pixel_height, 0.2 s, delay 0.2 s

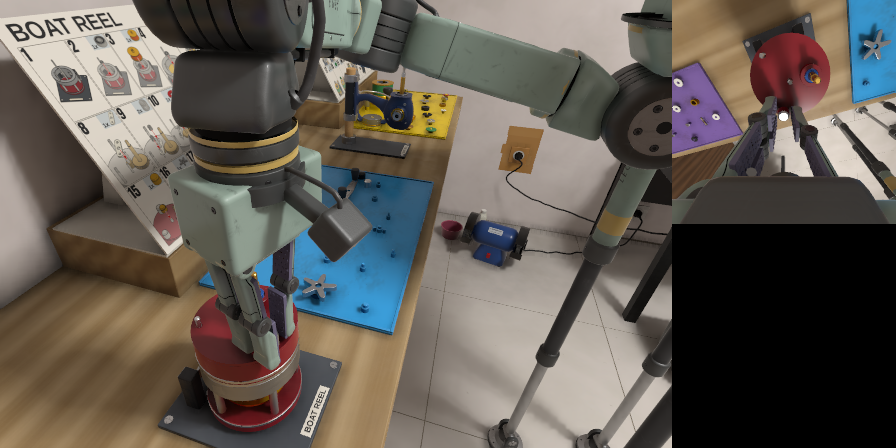R -53 250 226, 0 100 0, 60 0 80, 18. Camera 387, 1 55 84, 100 -1 0

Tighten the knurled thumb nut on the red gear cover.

R267326137500400500499
